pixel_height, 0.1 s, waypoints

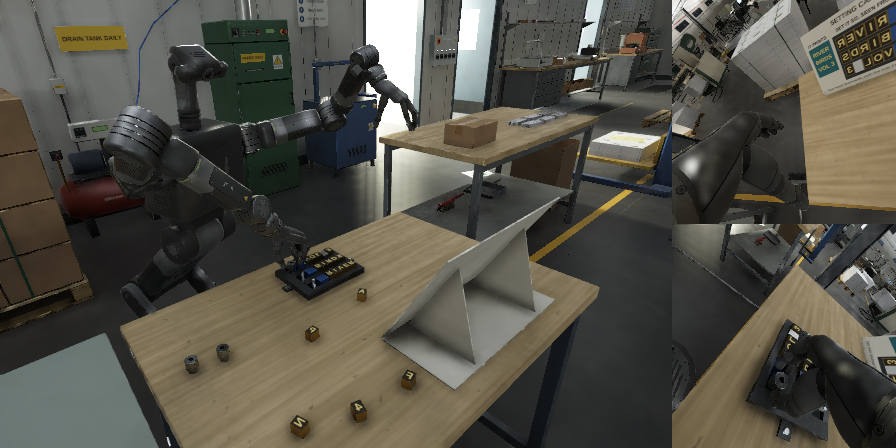R -148 569 973, -1 100 0, 77 1 63, 31, tips 15 24 124, 24 69 125, 6 70 125, -10 40 66, -21 39 59. L 171 256 1259, 0 100 0, -88 0 48, 96, tips 15 12 123, 21 -106 124, 4 -106 125, -13 -107 122, -28 -104 102. Base. Camera 612, -2 42 91, 100 4 0

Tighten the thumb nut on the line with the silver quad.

R290261043500458499501t500500500i500500500m500500499r500500500l500500500 L393125356500499501500 B501500500
